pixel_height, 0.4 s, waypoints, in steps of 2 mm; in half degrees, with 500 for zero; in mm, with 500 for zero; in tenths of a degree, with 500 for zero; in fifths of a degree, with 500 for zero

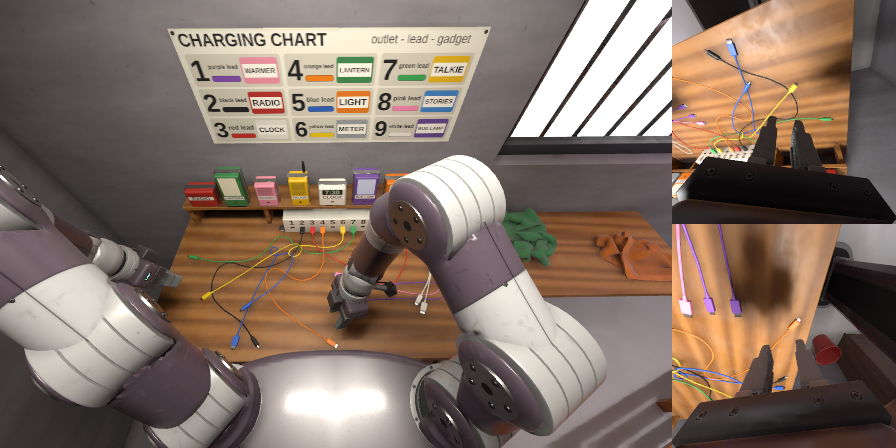R 7 683 243, -24 96 -11, 30 -4 -95, 33. L -396 602 305, 18 95 26, -89 5 45, 23. Base. Head 0 52. Camera 1618, 0 79 61, 100 0 0

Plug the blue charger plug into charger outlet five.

R285323454502450501500 L153283513499505499500 B500500500
